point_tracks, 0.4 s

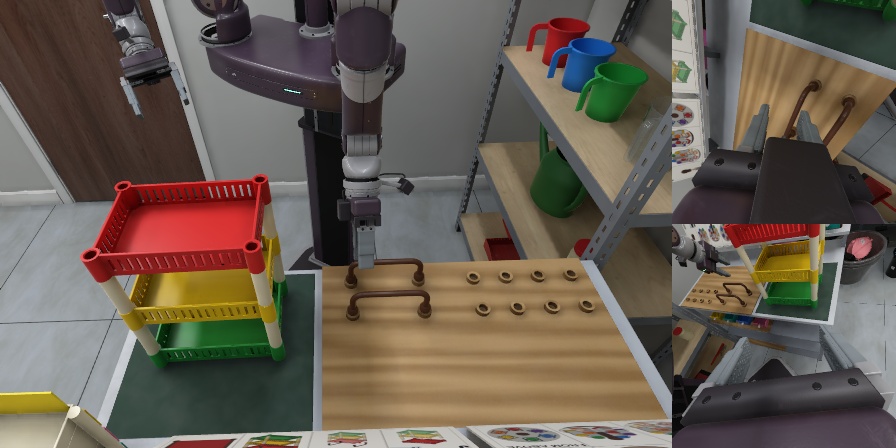R -393 -268 957, 40 91 -9, -90 38 -21, 94. L 53 65 813, 3 97 25, -13 -24 96, 42. Base. Camera 803, -3 -71 -71
0: (141.9, 57.7, 0.969)
1: (185.6, 96.3, 0.969)
2: (135.7, 112.3, 0.945)
10: (361.5, 195.2, 0.783)
11: (359.6, 251.8, 0.843)
12: (365.7, 262.1, 0.783)
base: (0.000, 0.000, 0.000)

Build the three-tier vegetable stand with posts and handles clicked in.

0: (142.3, 57.7, 0.968)
1: (186.0, 96.3, 0.969)
2: (136.0, 112.3, 0.945)
10: (386.5, 219.2, 0.832)
11: (385.0, 271.1, 0.891)
12: (389.2, 282.3, 0.831)
